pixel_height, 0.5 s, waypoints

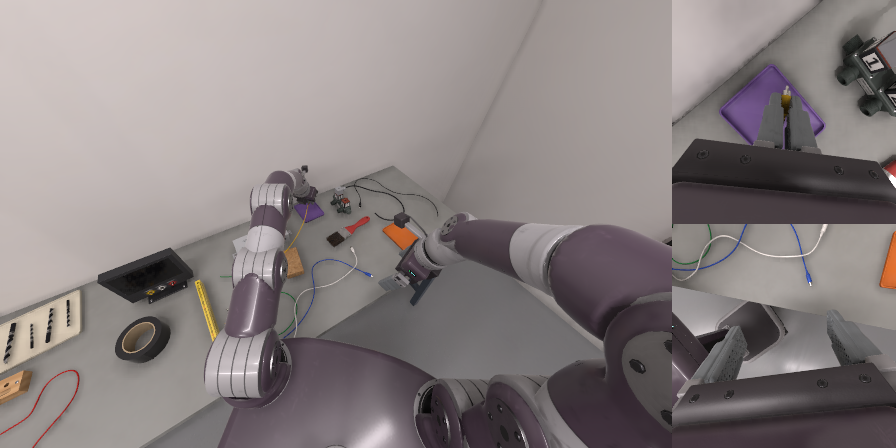R 150 499 283, -29 92 25, 62 -1 78, 94. L -113 686 737, 16 88 45, 95 0 -32, 10. Base. Camera 741, 0 75 66, 100 0 0

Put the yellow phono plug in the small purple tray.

R395268242 L308205025501500500491 B500500500
